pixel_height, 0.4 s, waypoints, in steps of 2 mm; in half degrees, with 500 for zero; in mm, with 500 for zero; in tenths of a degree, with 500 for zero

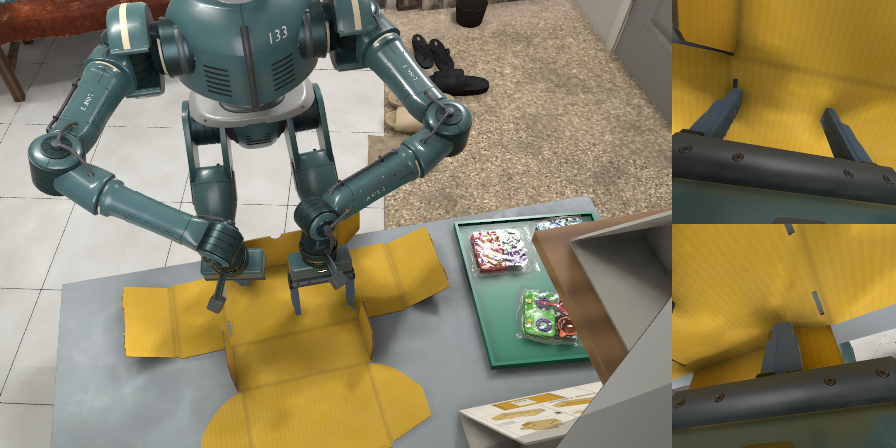R -189 1044 685, 4 96 29, -100 4 1, 0. L -33 1057 640, 4 98 -21, -98 0 -20, 91. Base. Camera 1824, -1 79 62, 100 1 0

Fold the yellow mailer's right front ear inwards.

R225293392487504477500 L323304377501501501499 B500500500
